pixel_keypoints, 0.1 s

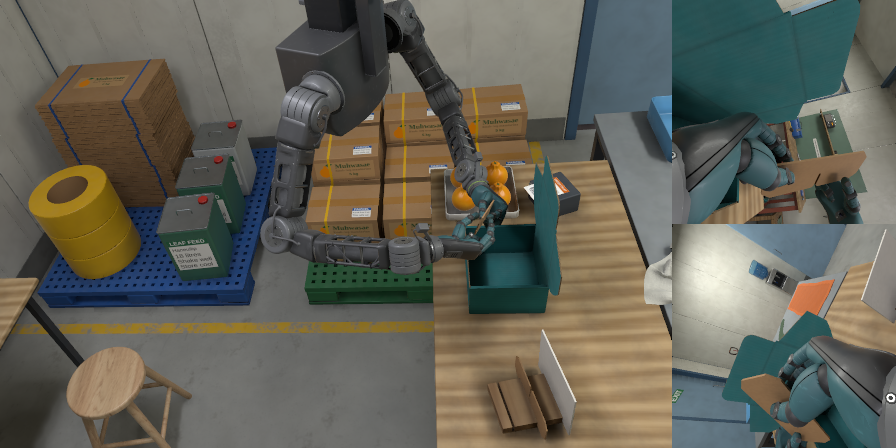R 356 -7 1430, 55 -66 50, 82 54 -19, 19, tips 15 29 125, 24 64 125, 7 63 125, -10 40 65. L 393 -18 1541, -49 47 -74, -84 -47 26, 0, tips 15 -40 125, 23 -55 125, 6 -54 125, -10 -42 57. Base. Camera 2227, -15 -70 -69

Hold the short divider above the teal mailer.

R622545500638489499649500500t500501500i500500500m500500500r500500501 L660459500643485501652492499t500491498i499504499m500504498r500501500 B500500500
